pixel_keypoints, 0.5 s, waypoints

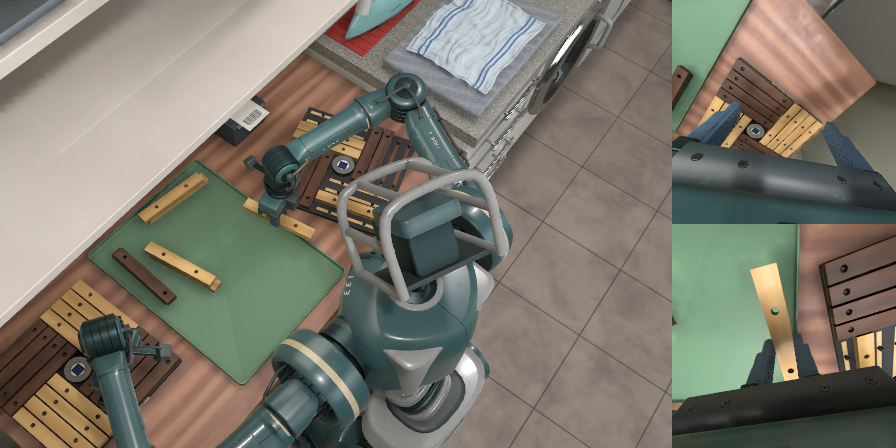R -131 -18 1718, -8 50 86, 45 -75 48, 25. L -382 284 1367, -6 51 86, -18 84 -51, 110. Base. Camera 2399, 6 -51 -86

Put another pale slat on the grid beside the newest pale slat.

R501430516496478518498468511 L278695500279782500302682500 B500500500
